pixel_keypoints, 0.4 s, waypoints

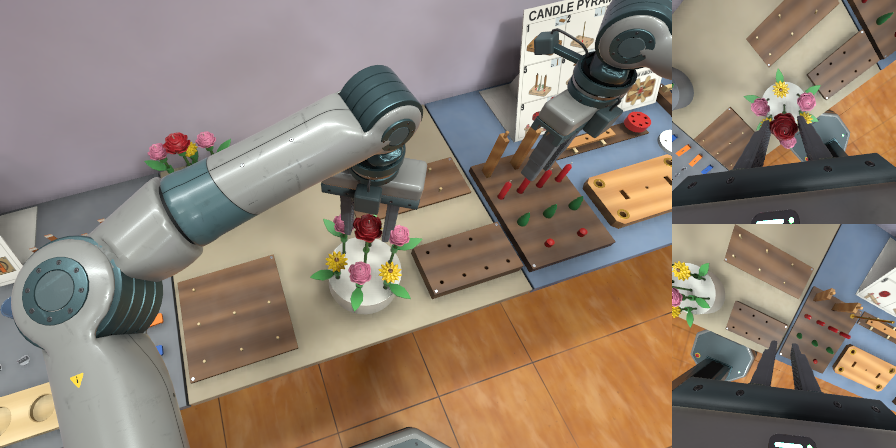R 342 -97 668, 2 48 88, 82 -51 26, 26. L 51 8 636, 2 49 87, 97 19 -13, 50. Base. Camera 793, -2 -48 -88

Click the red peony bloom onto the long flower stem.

R735338500 L534452519549518517512507515 B500500500
